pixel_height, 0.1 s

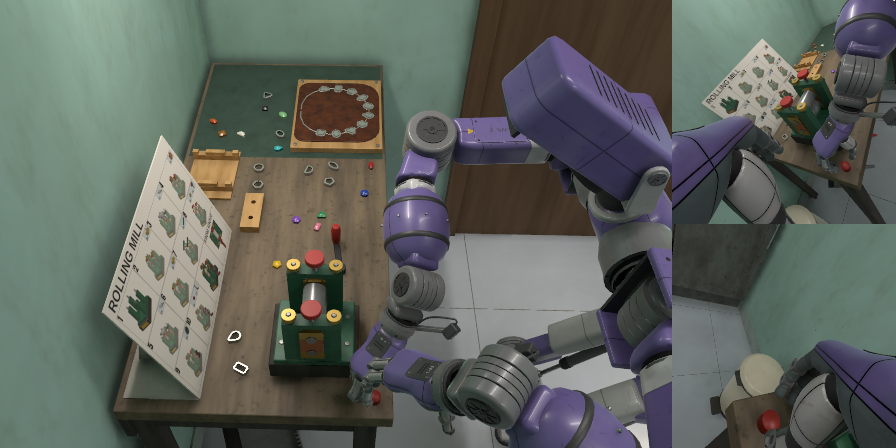R 66 1051 544, 0 100 1, -72 1 -69, 35, tips 15 22 124, 24 72 125, 6 72 125, -10 40 66. L 104 823 409, 0 100 0, 75 0 -66, 96, tips 15 12 123, 21 -106 124, 4 -106 125, -13 -107 122. Base. Camera 1095, 0 74 67, 100 1 0

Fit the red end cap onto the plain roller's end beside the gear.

R375390036500500500501t500500500i500500501m500500501r500500500 L413399272 B500500500
